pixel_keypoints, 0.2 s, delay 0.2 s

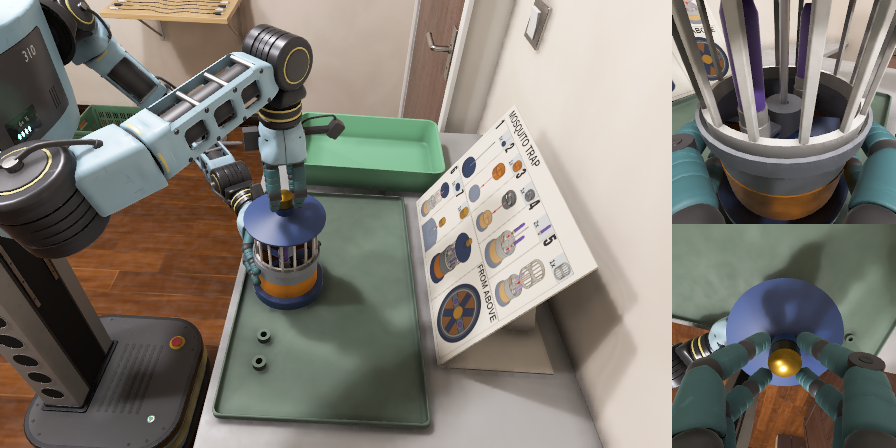R -82 -47 709, -4 73 68, 23 67 -70, 21, tips 19 -19 131, 19 19 131, -19 19 131, -19 -19 131. L -94 67 822, 55 71 -44, -82 36 -44, 106, tips 18 61 131, 19 -61 131, -19 -60 132, -19 59 132. Base. Camera 673, 4 -73 -68

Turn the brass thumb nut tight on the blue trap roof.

R444357500437453483459458518t500506500i500496500m500495500r500505500 L418485501422573506474537498t500486503i499527504m500532503r500469503 B500500500
